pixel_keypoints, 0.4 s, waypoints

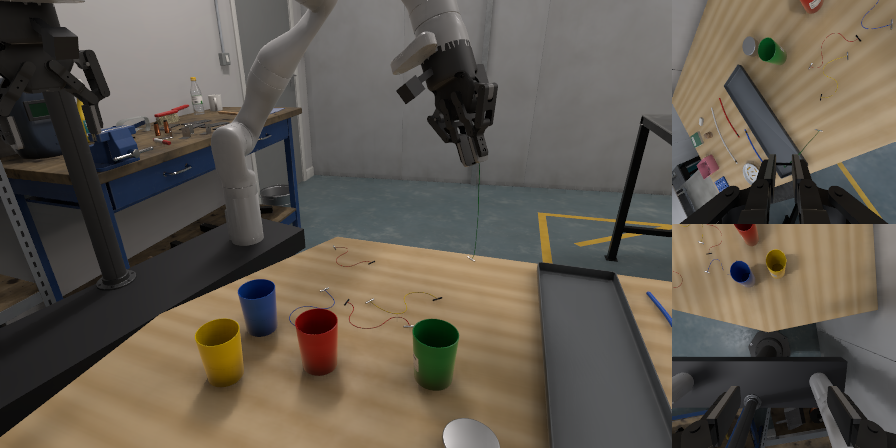R -355 -118 511, 5 91 40, -56 36 -74, 85. L 203 -115 601, 27 96 -1, -40 12 91, 17. Camera 1241, -5 -91 -40

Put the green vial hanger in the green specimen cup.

R187204500263349500174373500 L594248448622364401631353425
